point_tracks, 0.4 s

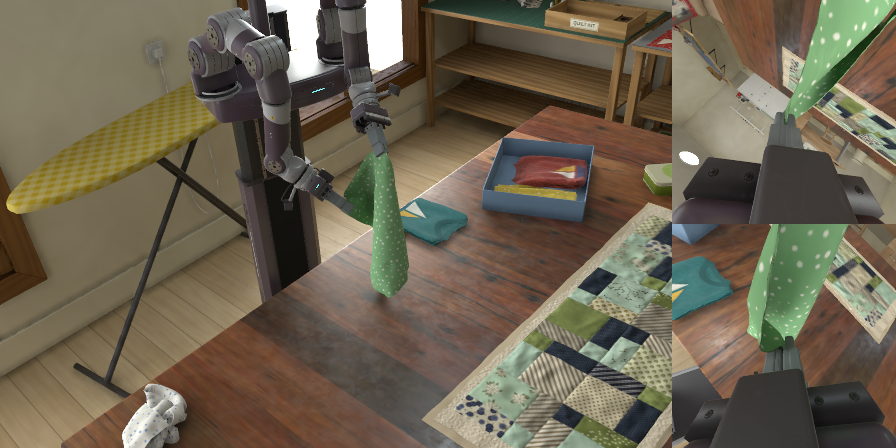R 31 -44 1770, 80 55 23, 15 19 -97, 5. L 113 -184 1680, 25 91 -35, 72 7 69, 2. Base. Camera 1214, -9 -82 -56
0: (310.0, 180.6, 1.742)
1: (345.7, 205.6, 1.783)
2: (347.3, 207.2, 1.758)
10: (367.4, 109.5, 1.721)
11: (382.8, 150.6, 1.687)
12: (377.0, 149.3, 1.672)
base: (0.000, 0.000, 0.000)

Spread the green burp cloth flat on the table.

0: (307.8, 171.2, 1.746)
1: (339.7, 203.9, 1.762)
2: (339.9, 204.2, 1.742)
10: (369.3, 107.6, 1.718)
11: (383.8, 149.8, 1.690)
12: (379.1, 148.6, 1.675)
